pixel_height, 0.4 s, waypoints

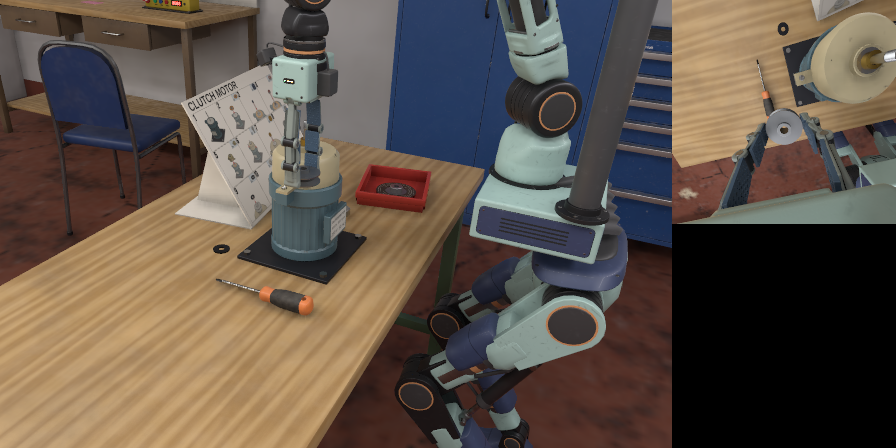R -40 362 885, 0 100 0, 42 0 91, 57. Base. Camera 606, 2 46 89, 100 -4 0

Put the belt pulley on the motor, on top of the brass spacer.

R305117302501500500490 B500500500
